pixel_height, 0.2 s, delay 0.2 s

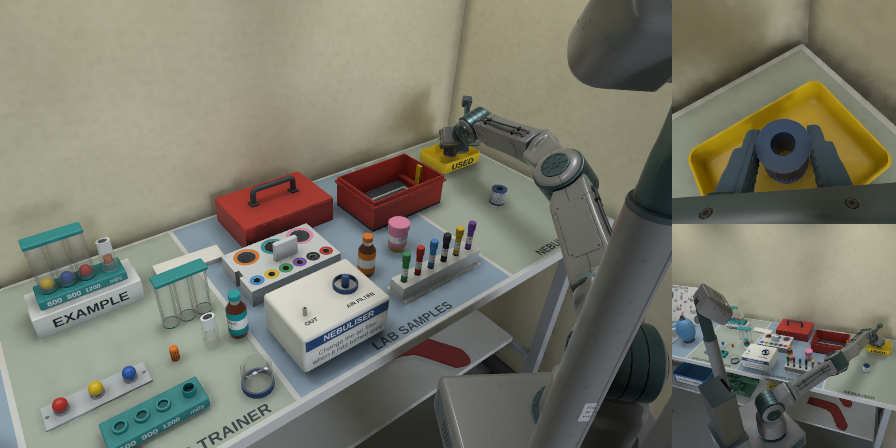R 349 682 1387, -6 64 77, 100 0 8, 38. Camera 736, 1 57 82, 100 -1 0

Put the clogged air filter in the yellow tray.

R449151031500500500496
